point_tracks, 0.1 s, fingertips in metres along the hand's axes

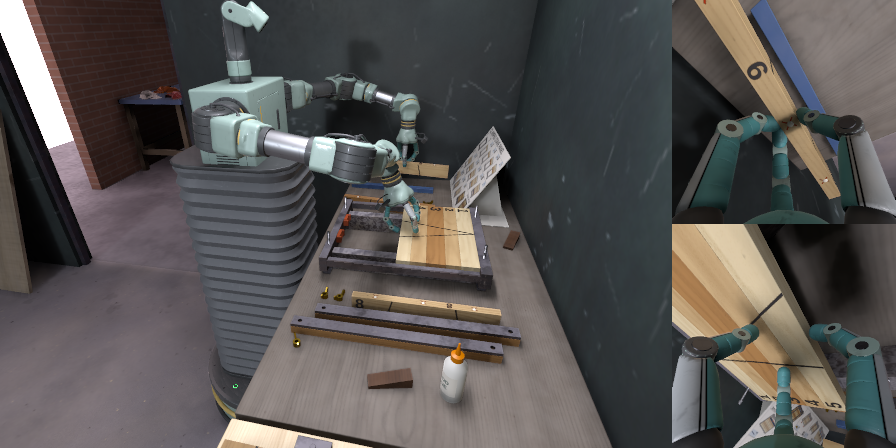R 230 3 1167, 40 84 37, -25 -28 93, 65, tips 0 -40 146, 35 20 147, -35 20 147. L 304 -270 1623, 3 88 48, -31 47 -83, 14, tips 0 24 147, 8 -9 142, -4 -9 143. Base. Camera 663, -3 -88 -48
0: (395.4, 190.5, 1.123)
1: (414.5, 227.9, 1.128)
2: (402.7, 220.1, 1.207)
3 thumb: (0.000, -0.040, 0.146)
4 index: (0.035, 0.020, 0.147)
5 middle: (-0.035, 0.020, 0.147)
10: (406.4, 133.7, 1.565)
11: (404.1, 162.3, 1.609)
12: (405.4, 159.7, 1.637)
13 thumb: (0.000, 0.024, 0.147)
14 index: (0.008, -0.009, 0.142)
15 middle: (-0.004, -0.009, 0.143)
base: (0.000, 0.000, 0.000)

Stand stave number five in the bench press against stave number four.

0: (393.6, 189.7, 1.124)
1: (412.5, 227.1, 1.128)
2: (401.1, 219.5, 1.206)
4 index: (0.034, 0.020, 0.147)
5 middle: (-0.036, 0.020, 0.147)
10: (406.3, 133.5, 1.564)
11: (404.3, 161.6, 1.614)
12: (405.1, 160.1, 1.631)
13 thumb: (0.000, 0.005, 0.139)
14 index: (-0.002, 0.001, 0.135)
15 middle: (0.006, 0.005, 0.134)
